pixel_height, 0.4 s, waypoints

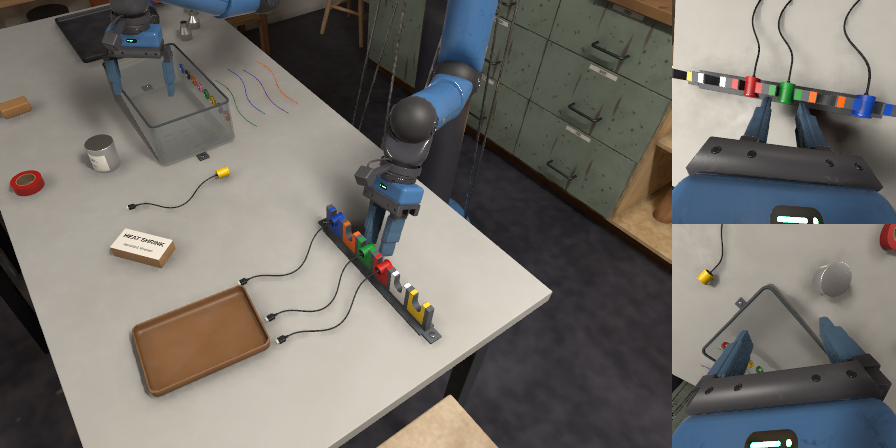R -387 572 937, -6 100 -7, -100 -7 -7, 94. L 77 687 618, -22 89 -40, -56 22 80, 36. Base. Camera 733, 0 72 70, 100 0 0

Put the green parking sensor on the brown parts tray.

R143087161 L377242046500500500475 B500500500
